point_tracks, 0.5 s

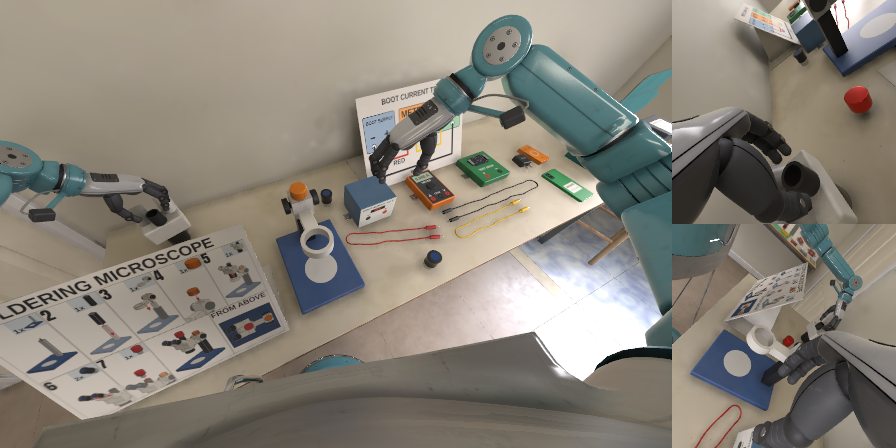R 130 -103 461, 0 57 82, -98 17 -12, 61, tips 15 9 124, 21 85 125, 4 85 125. L -471 -31 577, 0 57 82, -75 54 -38, 49, tips 15 -15 124, 21 -79 125, 4 -79 125. Base. Camera 609, 0 -57 -82
0: (416.4, 115.4, 0.363)
1: (417.5, 169.5, 0.466)
2: (379.7, 175.2, 0.456)
3: (0.015, 0.009, 0.124)
4: (0.021, 0.085, 0.125)
5: (0.004, 0.085, 0.125)
10: (111.6, 175.5, 0.479)
11: (135.0, 218.0, 0.564)
12: (163.6, 203.9, 0.590)
13: (0.015, -0.015, 0.124)
14: (0.021, -0.079, 0.125)
15: (0.004, -0.079, 0.125)
base: (0.000, 0.000, 0.000)

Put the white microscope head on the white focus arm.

0: (416.4, 115.4, 0.363)
1: (417.6, 169.4, 0.466)
2: (379.7, 175.2, 0.456)
3: (0.014, 0.008, 0.124)
10: (117.6, 181.3, 0.492)
11: (140.1, 221.5, 0.578)
12: (166.7, 208.2, 0.603)
13: (0.015, -0.018, 0.124)
14: (0.021, -0.076, 0.125)
15: (0.004, -0.077, 0.125)
